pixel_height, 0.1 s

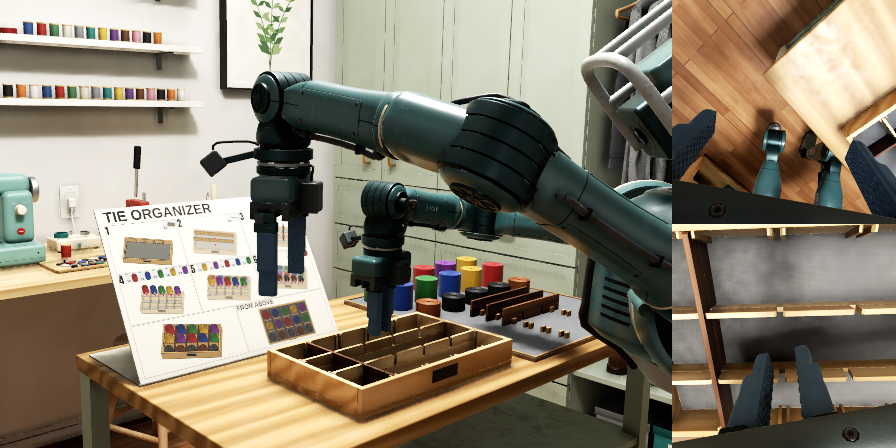R 77 357 1183, -1 100 0, 60 1 80, 20. L -61 201 875, 0 100 0, 21 0 98, 110. Base. Camera 443, 0 16 99, 100 -2 0

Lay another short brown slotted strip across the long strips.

R400318086500483499503 L282273242 B500500500
